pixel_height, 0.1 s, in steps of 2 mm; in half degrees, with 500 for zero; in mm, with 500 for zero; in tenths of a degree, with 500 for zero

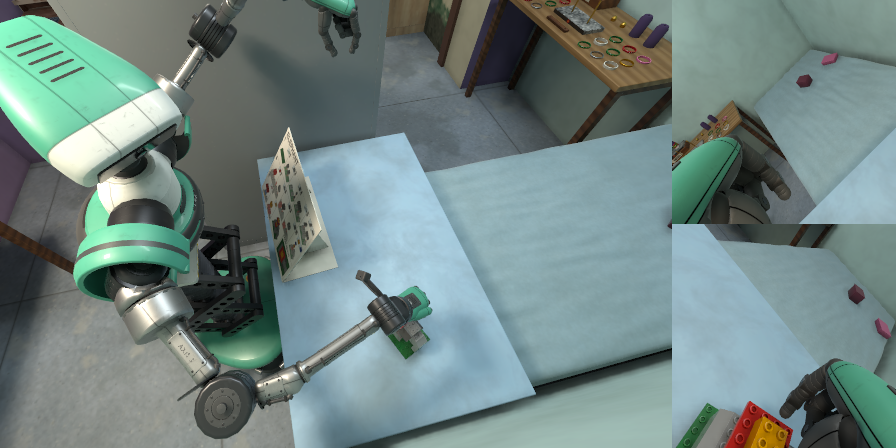R 161 832 252, -1 100 1, 83 1 56, 24, tips 14 20 124, 15 74 125, 7 43 66, -10 42 58, -22 41 53. L 6 395 717, 11 99 2, -99 11 -4, 14, tips 15 -27 124, 15 -67 125, 7 -43 74, -10 -40 66, -21 -39 60. Base. Camera 1697, -2 85 53, 100 3 0

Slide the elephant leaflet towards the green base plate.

R404304444500500500502t501499500i500501500m500500506r500499505l501499504 L342048651500500500499t500500500i500500500m500500500r500500499l500500500 B500500500
